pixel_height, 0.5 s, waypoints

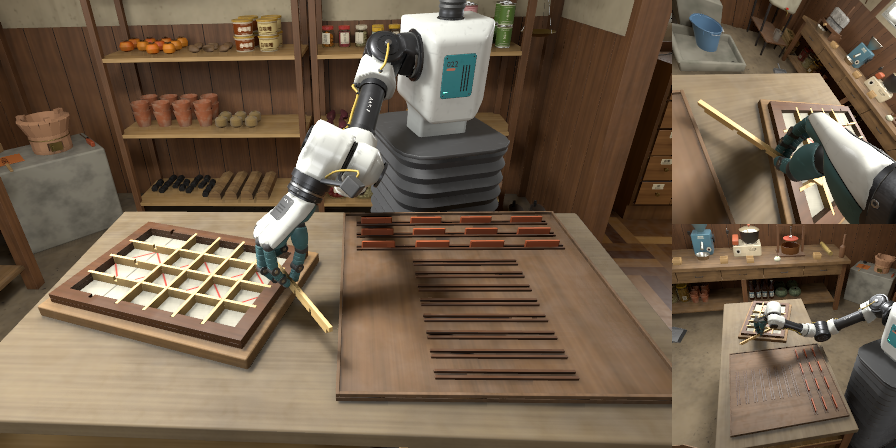R -91 458 626, 6 100 -1, -85 5 -52, 1, tips 15 39 124, 21 54 124, 5 54 123, -9 38 59, -21 38 55. Base. Camera 531, -1 50 87, 100 3 0

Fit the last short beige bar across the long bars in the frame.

R195255072501568496499t501521491i499491496m499492496r500500500l501500500 B500500500
